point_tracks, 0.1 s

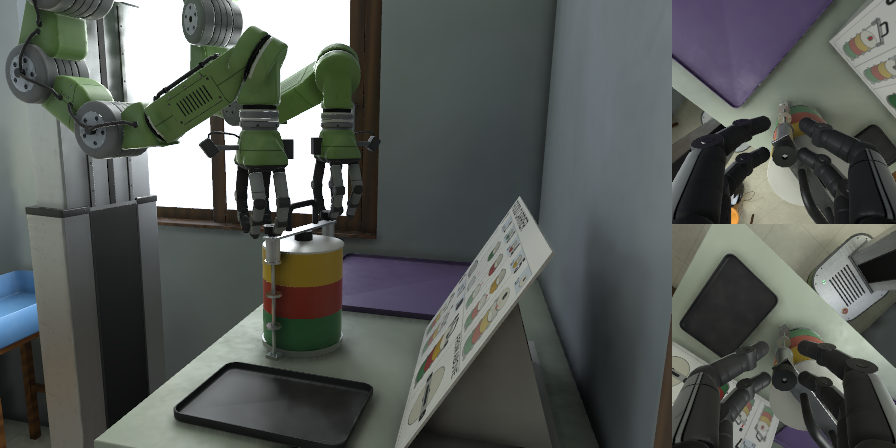R -117 2 816, -1 98 19, -44 -18 88, 28, tips 19 -22 146, 18 22 146, -18 23 146, -18 -22 146. L 0 -27 973, -1 98 19, 44 17 -88, 28, tips 18 22 146, 18 -22 147, -18 -23 146, -18 23 147. Base. Camera 384, 1 -98 -19
0: (259.1, 147.6, 0.793)
1: (265.7, 227.3, 0.795)
2: (256.1, 221.9, 0.838)
3: (0.019, -0.022, 0.146)
4: (0.018, 0.022, 0.146)
5: (-0.018, 0.023, 0.146)
6: (-0.018, -0.022, 0.146)
10: (335.8, 144.1, 0.950)
11: (340.9, 210.7, 0.952)
12: (329.7, 206.9, 0.994)
13: (0.018, 0.022, 0.146)
14: (0.018, -0.022, 0.147)
15: (-0.018, -0.023, 0.146)
16: (-0.018, 0.023, 0.147)
base: (0.000, 0.000, 0.000)

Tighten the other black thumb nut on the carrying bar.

0: (262.7, 148.2, 0.787)
1: (276.3, 227.7, 0.797)
2: (252.0, 224.0, 0.823)
3: (0.019, -0.023, 0.146)
4: (0.018, 0.023, 0.146)
5: (-0.018, 0.024, 0.147)
6: (-0.018, -0.023, 0.146)
10: (332.7, 143.7, 0.957)
11: (343.1, 209.2, 0.966)
12: (321.3, 206.7, 0.993)
13: (0.018, 0.022, 0.147)
14: (0.018, -0.023, 0.147)
15: (-0.018, -0.024, 0.146)
16: (-0.018, 0.024, 0.147)
